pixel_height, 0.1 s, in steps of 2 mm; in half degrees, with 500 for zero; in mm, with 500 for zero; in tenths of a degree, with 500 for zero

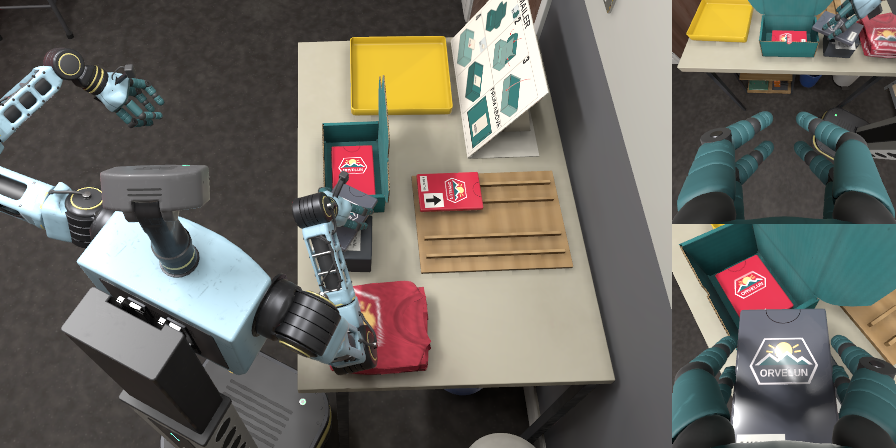R -6 1409 824, 30 81 50, 86 -1 -51, 98, tips 19 -57 131, 19 57 131, -19 61 130, -19 -61 130. L -446 1249 994, 65 76 2, 4 0 -100, 23, tips 19 20 131, 19 -19 131, -19 -19 131, -19 19 131. Base. Camera 2328, -2 87 48, 100 2 0

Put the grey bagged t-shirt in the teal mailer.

R332185460502474501501t500500500i500500500m500468502r500533502 L152110539500500500501t500500500i500500500m500500500r500500500 B500500500
